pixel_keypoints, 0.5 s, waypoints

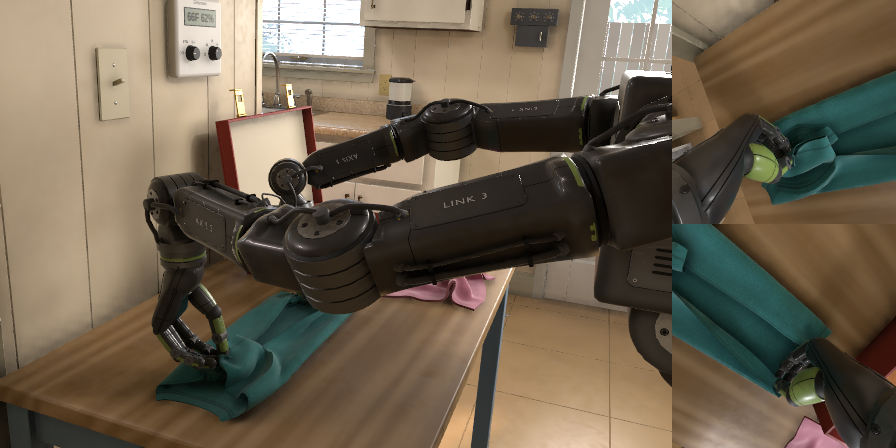R -10 127 1126, 72 68 -12, -58 69 43, 0, tips 16 42 123, 21 56 125, 4 54 124, -12 50 122, -28 52 110. L -163 176 888, 61 78 13, 78 -57 -26, 0, tips 15 -42 122, 21 -56 125, 4 -55 124, -12 -52 121, -28 -54 109. Base. Camera 461, 4 -96 -27

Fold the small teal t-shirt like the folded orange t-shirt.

R447535498502594495489615502t499487502i500509500m500510501r500514500l500514500 L331587498397675495376696501t500513502i499493501m500492501r500488500l500488500 B500500500
